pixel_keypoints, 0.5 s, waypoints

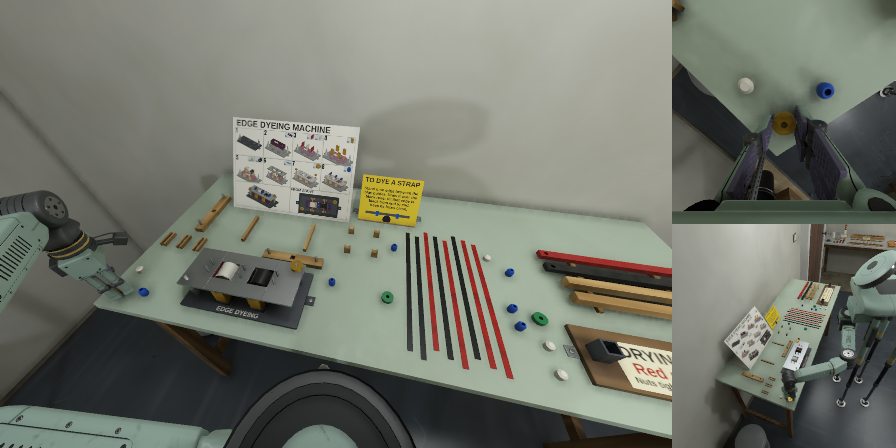R -548 156 593, 0 72 70, 64 53 -55, 28. Base. Camera 552, 0 -72 -70

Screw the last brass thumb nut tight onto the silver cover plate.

R252519405287569401294572437
